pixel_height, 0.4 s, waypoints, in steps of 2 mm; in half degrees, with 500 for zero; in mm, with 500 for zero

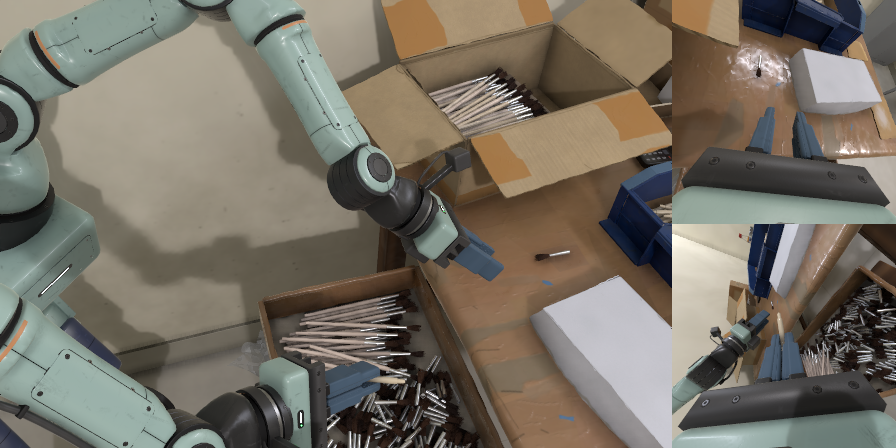R 33 661 390, 76 35 55, 3 82 -57, 5. L 205 703 594, 77 63 -5, 14 -25 -96, 28. Camera 1518, 0 73 69, 100 0 0

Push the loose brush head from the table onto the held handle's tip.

R359370434479479479495 L525247394527481487500
